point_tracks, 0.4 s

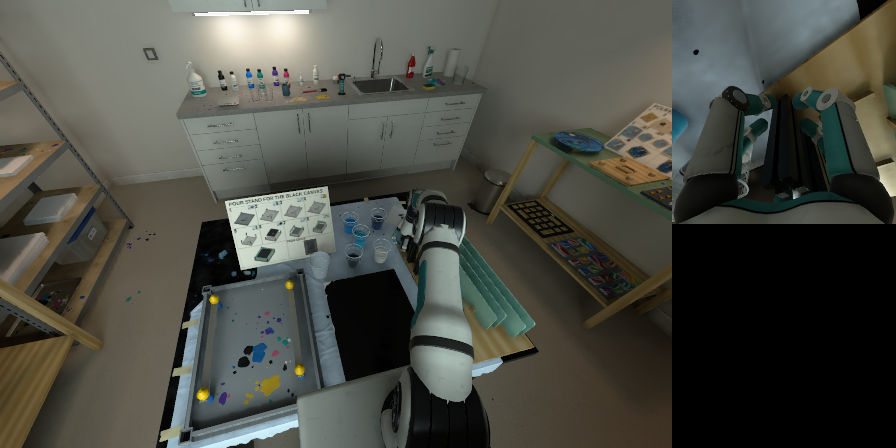R 310 87 1144, 0 72 70, 23 68 -70, 43, tips 0 -29 147, 28 -9 147, 18 24 146, -17 24 147, -28 -9 147. Base. Camera 915, 0 -72 -70
0: (410.1, 223.3, 1.060)
1: (401.6, 237.5, 1.165)
2: (407.6, 247.9, 1.122)
3: (0.000, -0.029, 0.147)
4: (0.028, -0.009, 0.147)
5: (0.018, 0.024, 0.146)
6: (-0.017, 0.024, 0.147)
7: (-0.028, -0.009, 0.147)
base: (0.000, 0.000, 0.000)

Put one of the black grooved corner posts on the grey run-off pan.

0: (410.2, 223.3, 1.060)
1: (402.8, 239.6, 1.157)
2: (406.3, 245.7, 1.131)
3: (0.000, -0.016, 0.147)
4: (0.015, -0.004, 0.147)
5: (0.009, 0.013, 0.147)
6: (-0.009, 0.012, 0.147)
7: (-0.015, -0.004, 0.147)
